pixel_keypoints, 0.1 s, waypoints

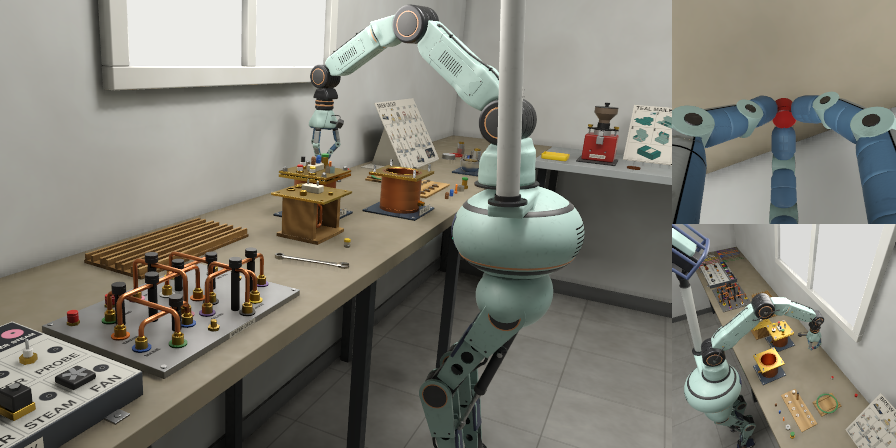R -45 -222 1943, -5 96 28, -99 -2 -10, 13, tips 0 -14 145, 12 7 145, -13 7 145. Base. Camera 1306, 5 -96 -28

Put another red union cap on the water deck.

R484333472485389473479390472t500503498i495497498m505497498 B500500500
